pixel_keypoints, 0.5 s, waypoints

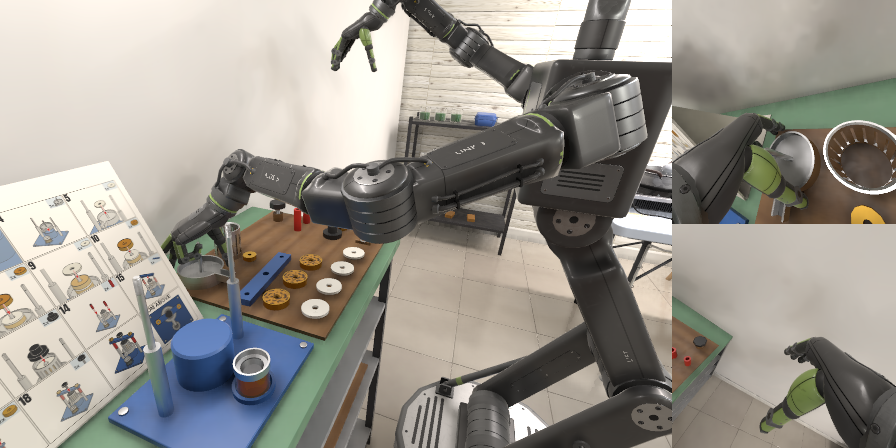R 50 -444 1001, -4 91 41, -93 -18 32, 96, tips 15 -12 123, 21 106 124, 4 106 125, -13 107 122, -28 104 102. L -276 82 716, -3 91 41, 97 -6 23, 96, tips 15 12 123, 24 -104 125, 6 -106 125, -10 -40 66, -21 -39 60. Base. Camera 416, 4 -91 -41

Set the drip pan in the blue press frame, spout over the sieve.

R519192500 L356480501390558499336565502t500490501i500505500m500506500r500500499l500500500 B500500500
